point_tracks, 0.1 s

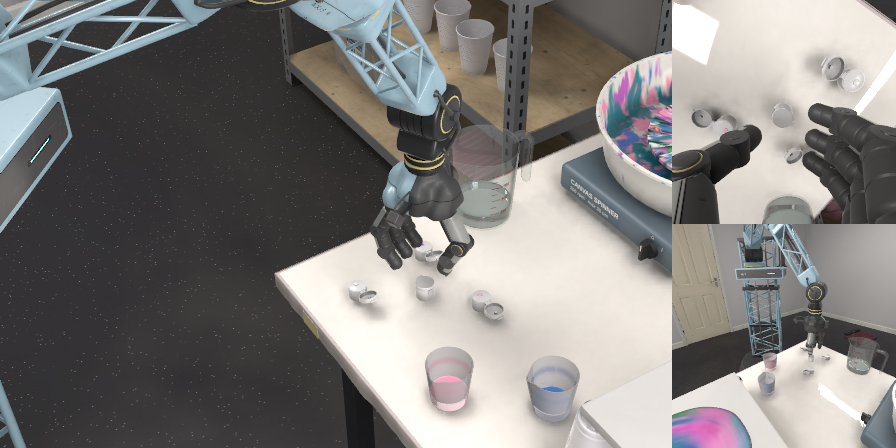R 139 47 1708, 5 76 64, -82 -33 47, 47, tips 0 -37 176, 30 34 178, 0 34 178, -30 34 178. Camera 1232, -6 -76 -65
0: (423.6, 193.1, 1.631)
1: (442.4, 260.5, 1.693)
2: (405.5, 245.6, 1.724)
3: (0.000, -0.037, 0.176)
4: (0.030, 0.034, 0.178)
5: (0.000, 0.034, 0.178)
6: (-0.030, 0.034, 0.178)

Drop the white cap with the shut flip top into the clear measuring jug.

0: (424.4, 196.7, 1.634)
1: (443.0, 263.9, 1.695)
2: (406.3, 249.1, 1.726)
